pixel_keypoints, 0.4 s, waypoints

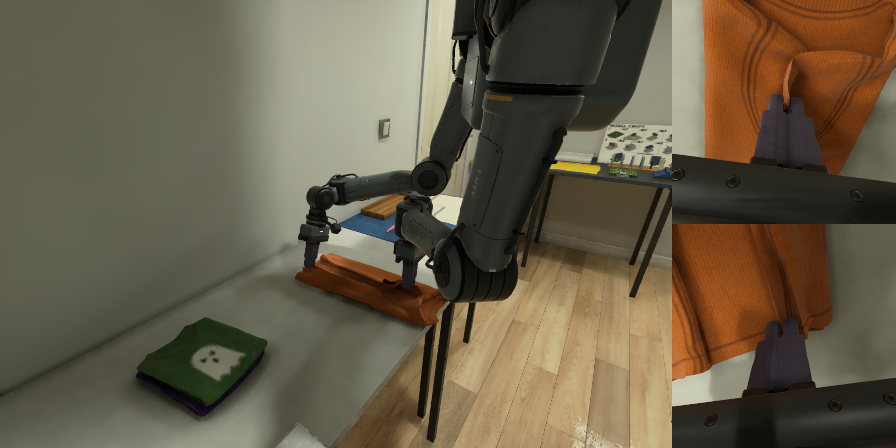R -83 123 1035, -17 98 13, -55 1 -83, 2. L 197 160 891, -2 94 34, -58 26 -77, 4. Base. Camera 1393, -3 -92 -40

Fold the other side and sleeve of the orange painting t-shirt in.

R480502506475557501473557509 L575532508569593511572590504 B500500500
